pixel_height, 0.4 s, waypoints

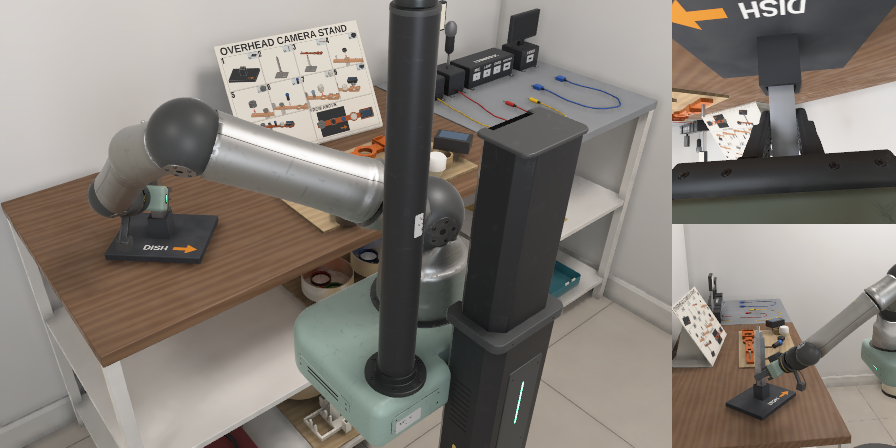R -378 705 1150, 7 55 83, -100 0 8, 25. Base. Camera 809, -1 56 83, 100 1 0

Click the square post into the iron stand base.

R156198107498500500476 B500500500
